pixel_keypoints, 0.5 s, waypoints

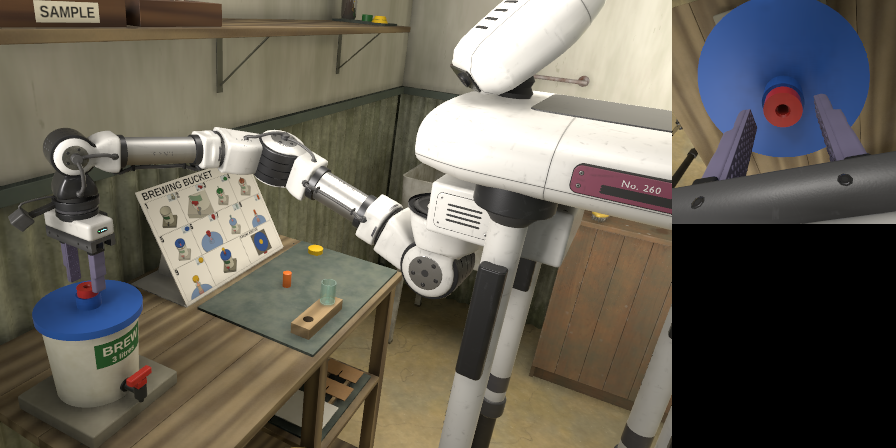R -428 94 900, -7 92 39, -87 -24 42, 52. Base. Camera 722, 8 -92 -39

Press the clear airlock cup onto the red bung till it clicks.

R294444541 B500500500
